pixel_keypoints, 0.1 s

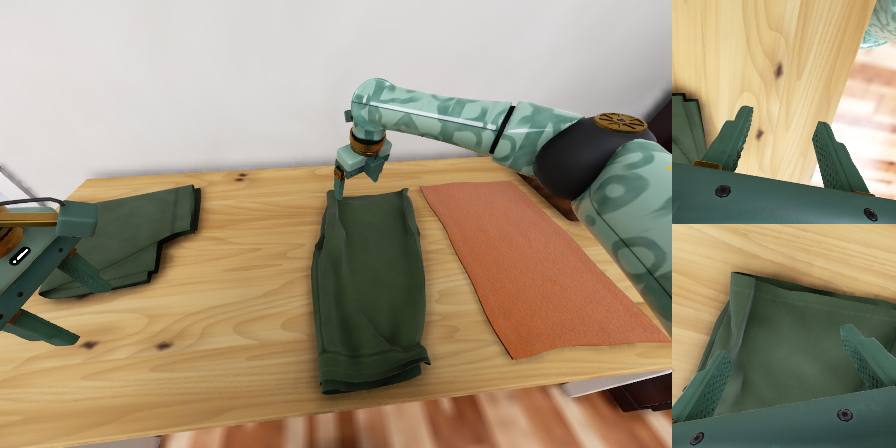R 52 -95 587, -6 51 86, 83 -45 33, 98. L -311 104 294, -1 70 72, 7 72 -69, 55. Base. Head -6 46. Camera 1236, 0 -70 -72

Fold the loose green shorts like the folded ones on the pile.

R529385515505458509537426515 L145534500223674500264585500 B500500500
